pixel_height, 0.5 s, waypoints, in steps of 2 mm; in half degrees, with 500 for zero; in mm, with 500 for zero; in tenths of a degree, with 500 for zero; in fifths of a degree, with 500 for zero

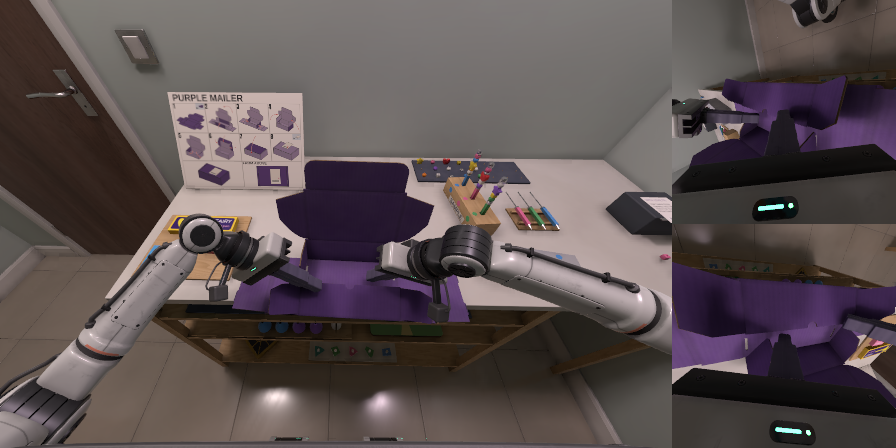R 86 507 291, -39 86 33, -91 -42 3, 0. L -47 495 260, 70 72 1, -72 70 0, 0. Base. Head 0 48. Camera 1327, 0 74 67, 100 0 0

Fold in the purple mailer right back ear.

R391256447490497477567 L314285413499500501501 E499500
